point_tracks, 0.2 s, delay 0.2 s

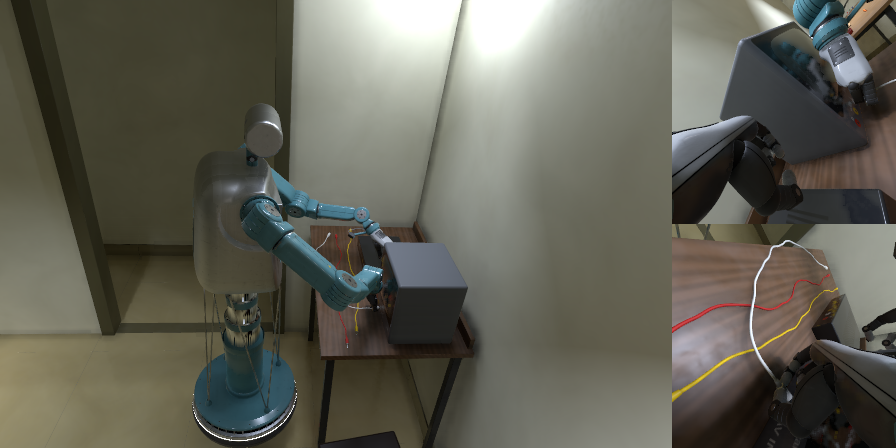R 151 331 1665, 26 91 33, -10 -31 94, 0, tips 19 36 106, 20 57 108, 6 45 62. L 220 157 1789, 28 90 34, -64 -10 76, 12, tips 18 -28 107, 18 -66 107, 6 -43 75. Base. Camera 1149, 8 -85 -51
0: (366.7, 281.6, 1.625)
1: (374.5, 309.6, 1.655)
2: (373.5, 307.0, 1.674)
3: (0.019, 0.036, 0.106)
4: (0.020, 0.057, 0.108)
5: (0.006, 0.045, 0.062)
10: (380.8, 235.0, 1.748)
11: (385.0, 259.9, 1.801)
12: (390.5, 261.2, 1.777)
13: (0.018, -0.028, 0.107)
14: (0.018, -0.066, 0.107)
15: (0.006, -0.043, 0.075)
base: (0.000, 0.000, 0.000)

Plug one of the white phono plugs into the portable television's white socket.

0: (370.4, 281.7, 1.624)
1: (378.2, 309.6, 1.654)
2: (377.2, 307.1, 1.673)
3: (0.020, 0.050, 0.099)
4: (0.021, 0.043, 0.099)
10: (380.9, 235.1, 1.748)
11: (385.0, 260.0, 1.802)
12: (390.7, 261.2, 1.777)
13: (0.017, -0.027, 0.106)
15: (0.006, -0.044, 0.075)
